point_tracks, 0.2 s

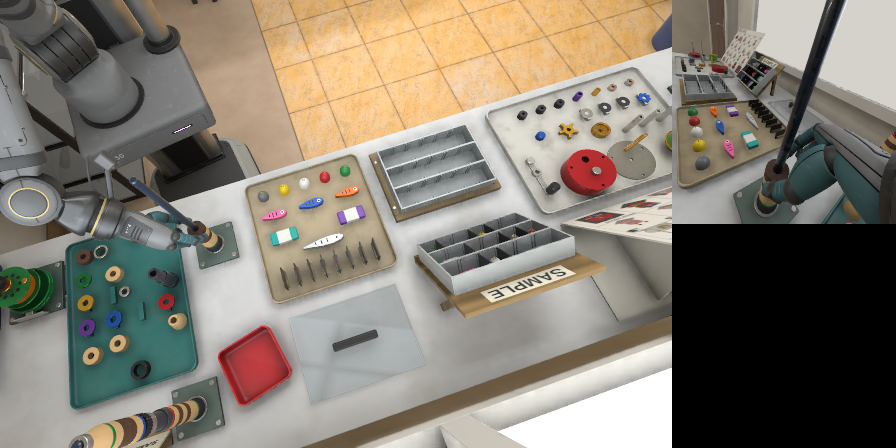R -248 9 609, 38 -5 92, 75 60 -28, 20, tips 12 17 105, 12 61 105, 6 37 53. Base. Camera 1419, -6 -35 -93
0: (129.9, 233.5, 0.498)
1: (186.1, 221.1, 0.615)
2: (200.6, 234.8, 0.604)
3: (0.012, 0.017, 0.105)
4: (0.012, 0.061, 0.105)
5: (0.006, 0.037, 0.053)
base: (0.000, 0.000, 0.000)

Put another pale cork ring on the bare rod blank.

0: (129.7, 233.4, 0.498)
1: (185.4, 220.4, 0.615)
2: (201.2, 235.4, 0.603)
3: (0.013, 0.014, 0.105)
4: (0.012, 0.065, 0.105)
5: (0.006, 0.037, 0.058)
